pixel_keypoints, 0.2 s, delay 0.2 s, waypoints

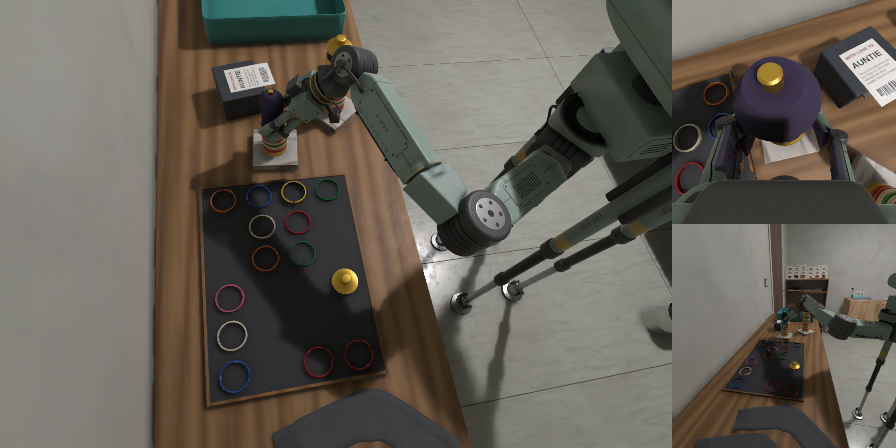R -142 -236 884, -72 24 65, 14 -87 47, 68. Base. Camera 841, 9 -41 -91

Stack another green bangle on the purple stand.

R488311487446369488454326488 B500500500
